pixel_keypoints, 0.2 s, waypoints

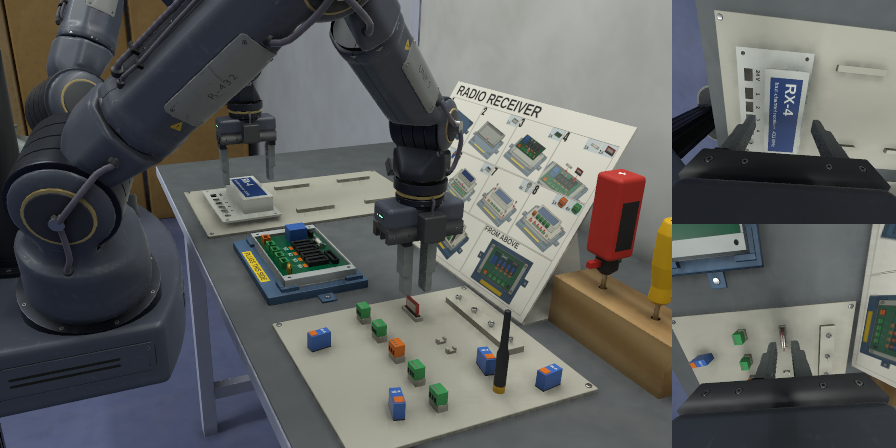R 109 81 861, 0 93 37, 93 -14 35, 20. L -178 -98 1271, 0 93 37, 92 -14 36, 80. Base. Camera 443, 0 -93 -37

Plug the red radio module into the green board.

R580489512563612512588605512 L409339500435423501388431501 B501500500
